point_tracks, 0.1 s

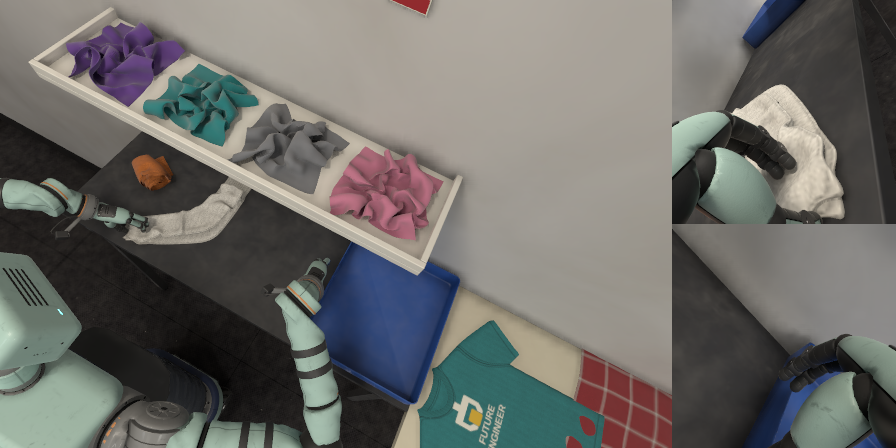R -54 138 904, -8 38 92, 46 -81 37, 68, tips 12 -1 105, 18 79 105, 3 79 105. L -563 15 1001, 5 43 90, -99 11 0, 37, tips 12 -14 105, 18 -64 105, 4 -65 105. Base. Camera 1776, 12 -45 -89
0: (314.7, 265.0, 0.793)
1: (304.8, 293.1, 0.888)
2: (321.7, 263.0, 0.920)
3: (0.012, -0.001, 0.105)
4: (0.018, 0.079, 0.105)
5: (0.003, 0.079, 0.105)
10: (106.0, 207.9, 0.893)
11: (122.8, 229.4, 1.001)
12: (143.2, 227.1, 1.001)
13: (0.012, -0.014, 0.105)
14: (0.018, -0.064, 0.105)
15: (0.004, -0.065, 0.105)
base: (0.000, 0.000, 0.000)

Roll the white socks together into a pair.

0: (314.7, 264.9, 0.793)
1: (304.8, 293.0, 0.888)
2: (321.7, 262.9, 0.920)
4: (0.018, 0.080, 0.105)
5: (0.003, 0.080, 0.105)
10: (106.9, 208.2, 0.895)
11: (125.5, 229.4, 1.003)
12: (142.9, 227.4, 1.003)
13: (0.012, -0.019, 0.105)
14: (0.018, -0.059, 0.105)
15: (0.004, -0.062, 0.105)
